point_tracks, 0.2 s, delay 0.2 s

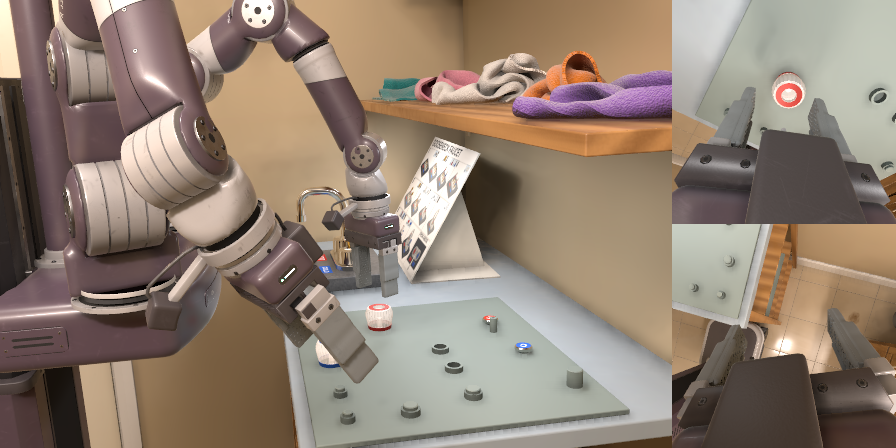R -8 111 614, 52 73 45, 53 14 -84, 94. L 69 102 1131, 9 97 23, 55 14 -82, 62. Base. Camera 423, -6 -98 -21
0: (251.9, 251.6, 0.560)
1: (297.1, 326.8, 0.662)
2: (361.5, 363.1, 0.567)
10: (369.6, 214.2, 1.103)
11: (390.5, 288.3, 1.097)
12: (361.2, 277.9, 1.164)
base: (0.000, 0.000, 0.000)

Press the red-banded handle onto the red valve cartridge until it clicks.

0: (251.8, 251.5, 0.560)
1: (297.0, 326.7, 0.662)
2: (361.4, 363.0, 0.567)
10: (375.1, 222.8, 1.098)
11: (393.5, 297.9, 1.091)
12: (362.3, 286.8, 1.157)
